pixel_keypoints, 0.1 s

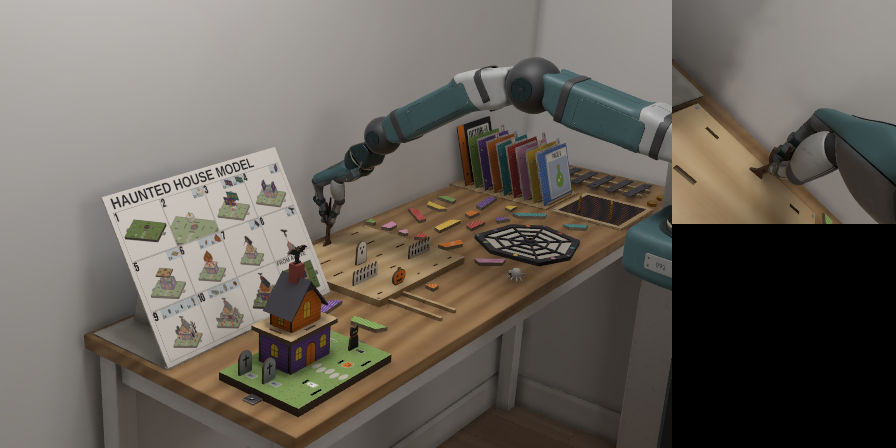R -18 -15 2159, -6 91 41, -80 -29 53, 0, tips 15 37 125, 21 51 126, 4 53 124. Base. Camera 1620, 3 -94 -35

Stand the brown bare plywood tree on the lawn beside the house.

R494405499494486499487482499t501511497i500496498m501500500 B500500500
